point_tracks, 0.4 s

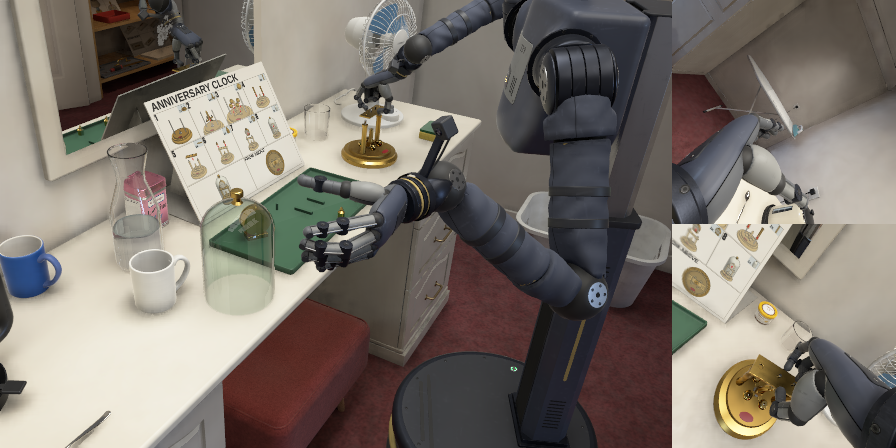R 101 -311 1779, -7 86 50, -87 -30 40, 16, tips 17 25 107, 18 67 109, 6 45 63, -10 43 56, -22 42 51. L -32 -20 767, -98 -9 -18, -10 -59 80, 96, tips 15 12 123, 21 -106 124, 4 -106 125, -13 -107 122, -28 -104 102. Camera 762, 5 -86 -51
0: (375.6, 69.6, 1.718)
1: (377.0, 113.3, 1.771)
2: (365.5, 110.3, 1.786)
3: (0.017, 0.025, 0.107)
4: (0.018, 0.067, 0.109)
5: (0.006, 0.045, 0.063)
6: (-0.010, 0.043, 0.056)
7: (-0.022, 0.042, 0.051)
10: (404.0, 215.4, 0.789)
11: (305.7, 180.3, 0.813)
12: (311.9, 235.7, 0.720)
13: (0.015, 0.012, 0.123)
14: (0.021, -0.106, 0.124)
15: (0.004, -0.106, 0.125)
16: (-0.013, -0.107, 0.122)
17: (-0.028, -0.104, 0.102)

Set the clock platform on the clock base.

0: (375.7, 70.3, 1.720)
1: (374.8, 113.2, 1.777)
2: (368.2, 111.5, 1.785)
3: (0.017, 0.036, 0.102)
4: (0.020, 0.054, 0.102)
6: (-0.011, 0.044, 0.056)
7: (-0.021, 0.042, 0.052)
10: (403.7, 215.7, 0.789)
11: (305.4, 180.6, 0.813)
12: (311.5, 236.1, 0.720)
